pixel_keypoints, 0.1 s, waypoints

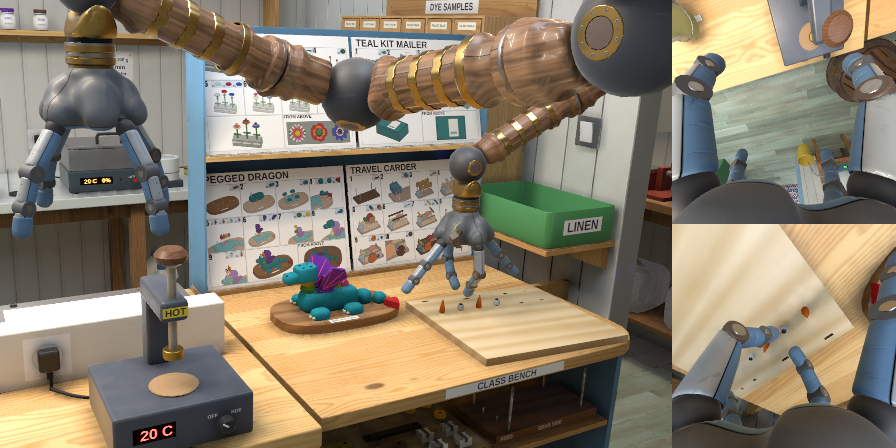R 290 142 1657, 0 96 27, -41 -24 88, 28, tips 0 -24 179, 146 0 158, 0 24 179, -145 0 159. L -308 -21 936, -4 97 26, 54 -20 82, 195, tips 0 110 179, 110 0 179, 0 -110 179, -110 0 179. Base. Camera 1490, 4 -97 -26

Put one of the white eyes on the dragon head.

R626531504629610506618601502t500499500i500500500m500500500r498500499 L259337500324455500191499500 B500501500
